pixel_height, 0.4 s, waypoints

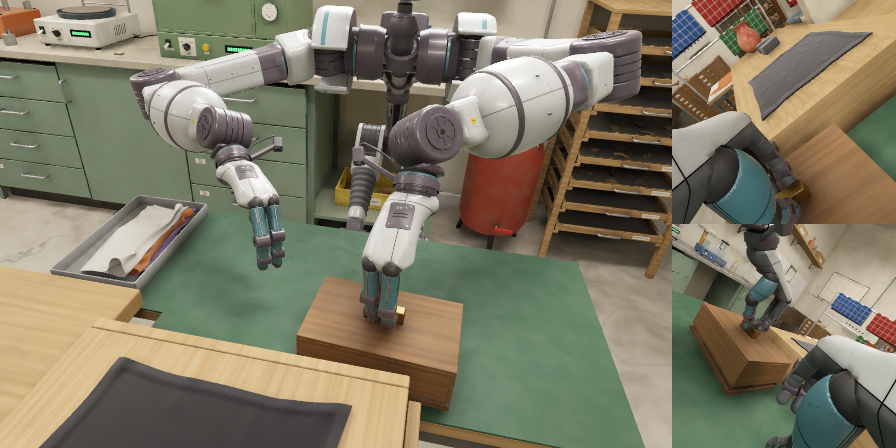R -107 487 681, 15 92 -36, 35 -39 -85, 40, tips 21 28 153, 30 88 155, 6 88 155. L 83 469 529, 2 100 -6, 31 5 95, 9, tips 24 -42 153, 32 -71 155, 7 -71 154. Camera 576, 1 53 85, 100 -3 0

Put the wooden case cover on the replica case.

R266252089500500500499t500500500i500500500m500500500 L383307103500499500491t508462483i496527487m500510495
